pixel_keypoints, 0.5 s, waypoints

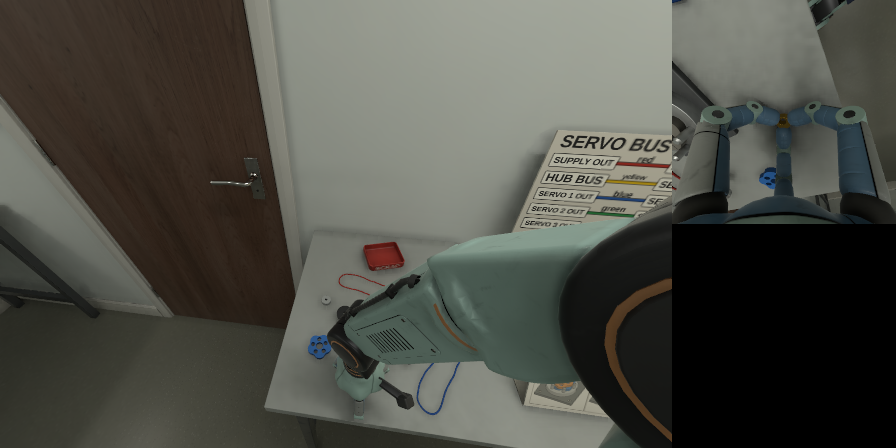R 51 347 554, 6 74 67, -91 31 -26, 12, tips 0 -14 132, 12 7 131, -12 7 132. Base. Camera 625, 0 -75 -66

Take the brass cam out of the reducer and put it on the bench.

R523710500532735502514748498t500495500i504502500m496502500
